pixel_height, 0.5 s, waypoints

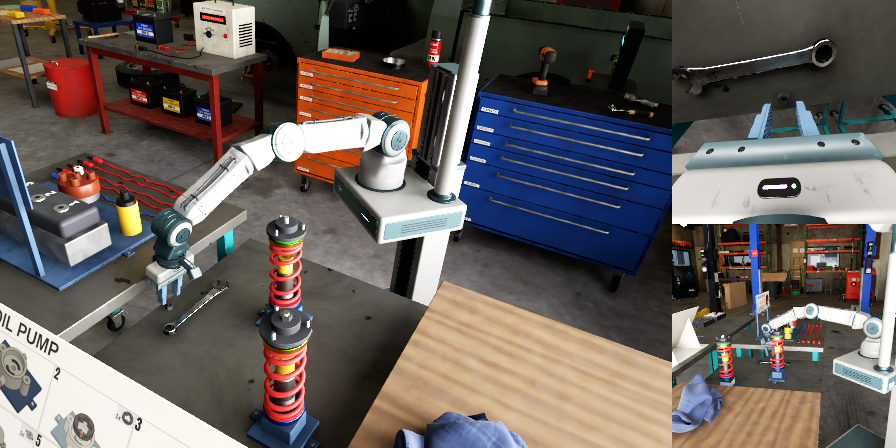R -367 819 945, -17 98 10, -53 0 -84, 34. Base. Camera 868, 4 52 85, 100 -7 0

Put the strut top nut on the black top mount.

R167302015500499501500 B500500500
